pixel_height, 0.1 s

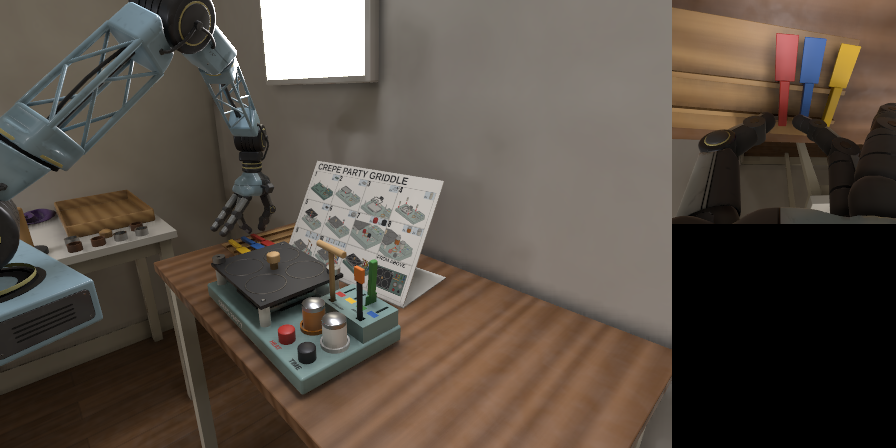R -274 425 1174, -5 100 -5, -75 -7 -66, 22, tips 0 -24 176, 30 122 160, 0 22 178, -30 122 159. Base. Camera 484, -1 34 94, 100 3 0

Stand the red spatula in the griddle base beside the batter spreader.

R254226056500500500501t500500500i500503497m500500500r500502498 B500500500
